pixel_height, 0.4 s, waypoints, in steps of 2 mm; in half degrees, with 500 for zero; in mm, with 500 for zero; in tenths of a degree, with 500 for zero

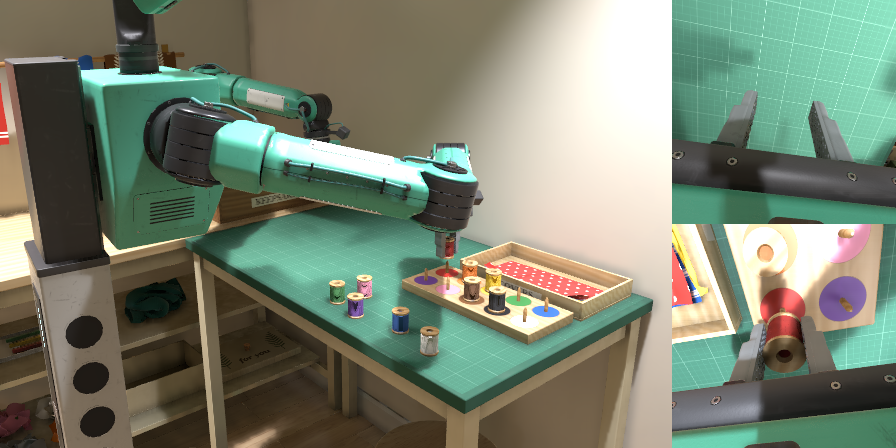R 242 514 1377, 1 100 -1, -79 0 -61, 32. L -40 435 1627, 9 99 -12, -79 0 -62, 50. Base. Camera 1395, -1 31 95, 100 2 0

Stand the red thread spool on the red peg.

R447251438500500500491 L323188480 B500500500
